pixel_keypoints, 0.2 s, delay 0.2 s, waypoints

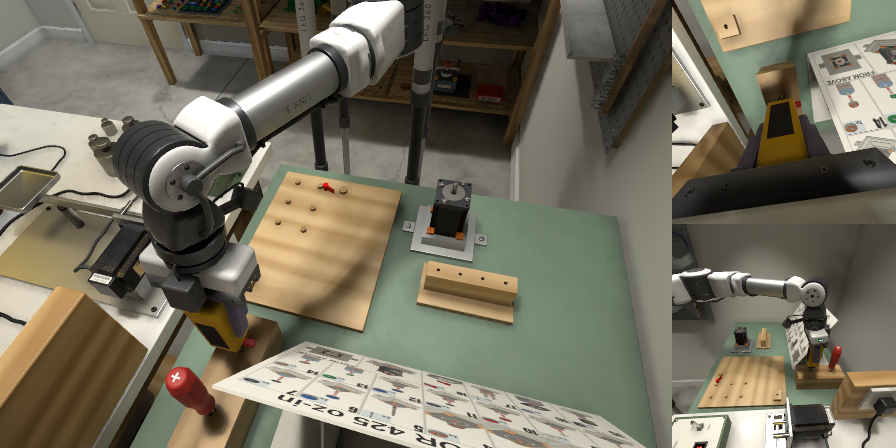R -141 118 492, 2 75 67, 96 17 -22, 42. Base. Camera 612, -7 -62 -78

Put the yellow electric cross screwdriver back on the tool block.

R360541505360633506411653501 B500500500
